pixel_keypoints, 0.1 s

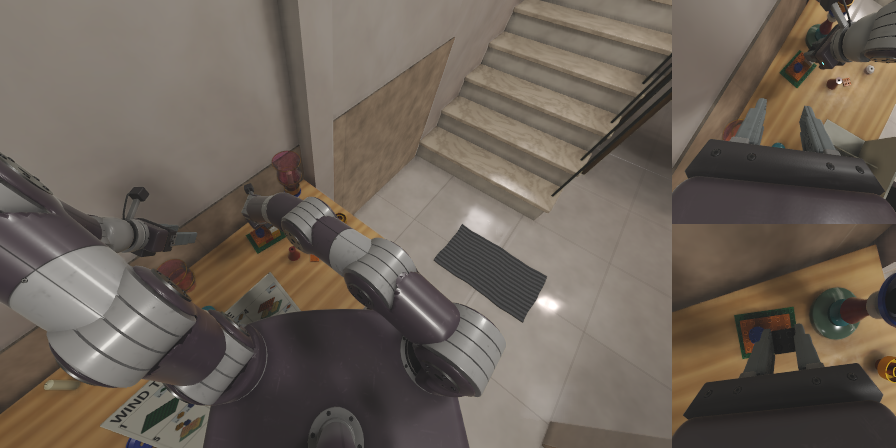R -247 -17 935, -13 11 98, 78 -60 17, 30. L -397 26 676, 19 2 98, 93 32 -19, 48. Base. Camera 892, 0 -53 -85

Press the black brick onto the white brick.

R426484499427496501435486498 L303515500 B500500500
